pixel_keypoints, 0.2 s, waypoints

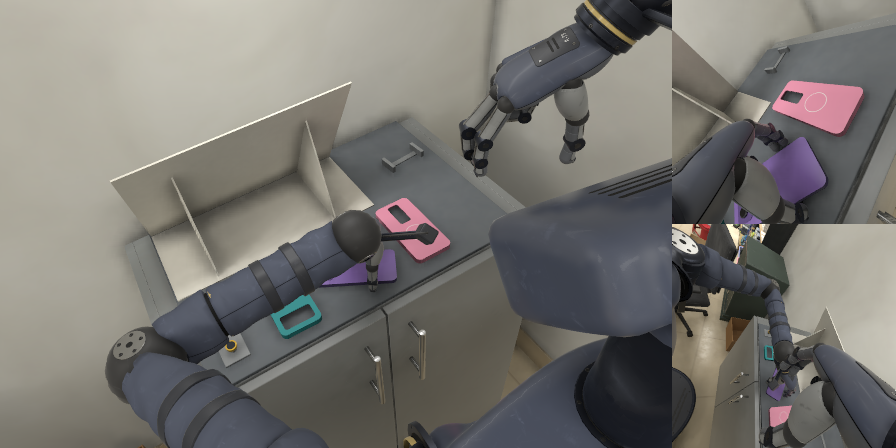R 202 -73 550, 12 68 72, -99 8 10, 77, tips 15 1 124, 24 93 125, 6 93 126, -10 40 66, -22 39 59. L 64 71 914, 11 67 73, -1 73 -68, 78, tips 15 0 124, 24 -93 126, 6 -93 126, -10 -43 57, -22 -42 51. Base. Camera 739, -12 -68 -72

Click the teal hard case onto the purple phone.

R703246500729392500641404500t500500500i500500500m500499500r500500500l500500500 L530489500535593498534524502t500502500i500498500m500499500r500502506l500501504 B500500500
